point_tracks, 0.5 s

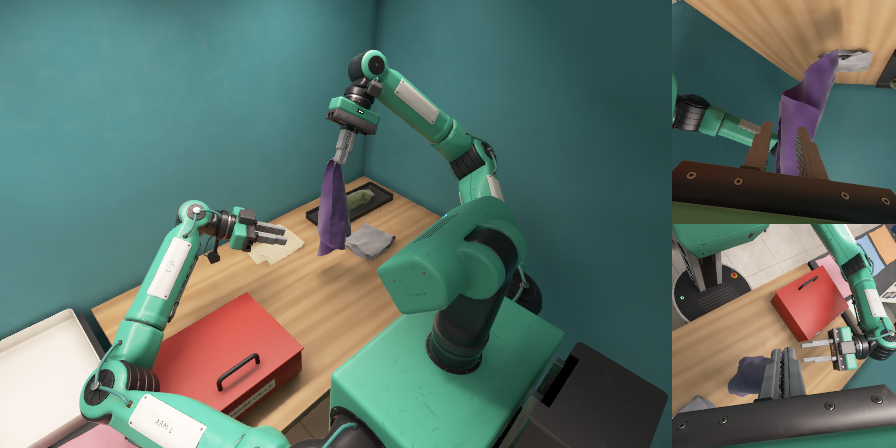R 12 -149 888, -29 96 2, -84 -24 -49, 3. L -137 29 972, 89 19 41, -22 -61 76, 27. Base. Camera 841, 3 -79 -61
0: (355.4, 105.9, 0.886)
1: (344.3, 158.6, 0.893)
2: (336.0, 155.4, 0.883)
10: (231.3, 225.7, 0.924)
11: (278.8, 229.0, 0.990)
12: (280.9, 240.9, 0.954)
base: (0.000, 0.000, 0.000)

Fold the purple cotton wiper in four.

0: (347.0, 107.5, 0.878)
1: (342.2, 161.6, 0.885)
2: (334.3, 159.1, 0.870)
10: (244.1, 217.4, 0.939)
11: (291.7, 226.5, 0.992)
12: (290.9, 238.5, 0.955)
